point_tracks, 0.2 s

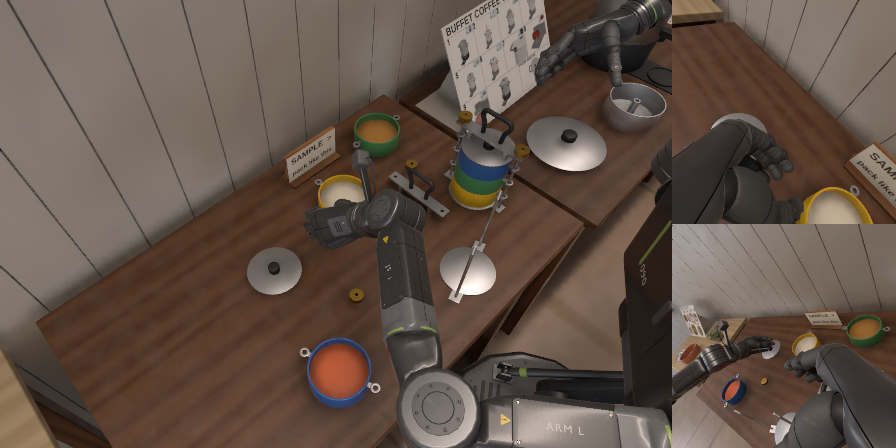R 412 -252 828, -35 92 -18, -87 -24 43, 96, tips 15 -12 123, 21 106 124, 4 106 125, -13 107 122, -28 104 102. L -15 -29 952, -3 -22 98, 93 -37 -5, 26, tips 15 -26 125, 21 -67 125, 4 -67 126, -12 -68 122, -27 -70 109. Base. Camera 883, -1 -59 -81
0: (594.9, 15.4, 0.849)
1: (615.3, 78.8, 0.803)
2: (541.3, 71.2, 0.853)
3: (0.015, -0.012, 0.123)
4: (0.021, 0.106, 0.124)
5: (0.004, 0.106, 0.125)
6: (-0.013, 0.107, 0.122)
7: (-0.028, 0.104, 0.102)
10: (328.7, 221.1, 0.835)
11: (338.3, 203.6, 0.951)
12: (316.7, 212.3, 0.953)
13: (0.015, -0.026, 0.125)
14: (0.021, -0.067, 0.125)
15: (0.004, -0.067, 0.126)
16: (-0.012, -0.068, 0.122)
17: (-0.027, -0.070, 0.109)
base: (0.000, 0.000, 0.000)

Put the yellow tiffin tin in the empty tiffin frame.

0: (595.0, 15.5, 0.849)
1: (615.4, 78.9, 0.803)
2: (541.5, 71.2, 0.853)
10: (329.1, 213.9, 0.875)
11: (334.1, 196.5, 0.991)
12: (313.6, 206.7, 0.991)
